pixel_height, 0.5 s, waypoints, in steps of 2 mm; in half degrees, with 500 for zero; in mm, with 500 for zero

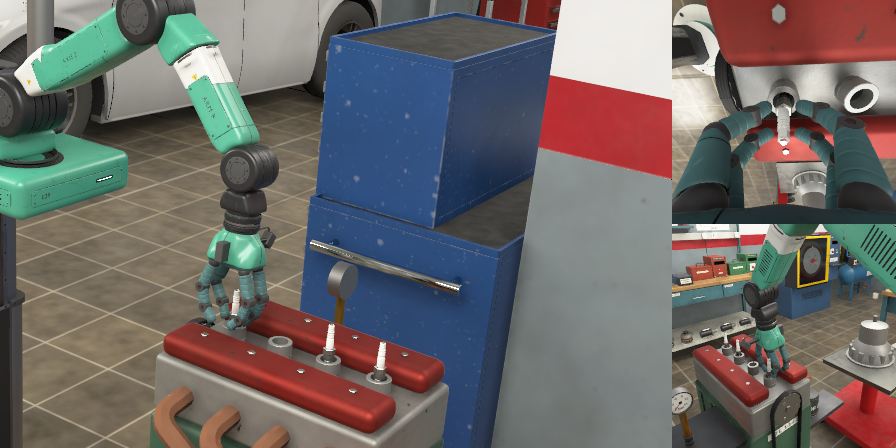R -106 780 1681, -7 99 -10, 84 0 -55, 26, tips 18 -20 147, 18 21 147, -18 21 146, -18 -21 146. Camera 1754, 3 34 94, 100 -9 0

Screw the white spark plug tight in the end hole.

R238315488500388500501t500500500i500501500m500500500r500500500
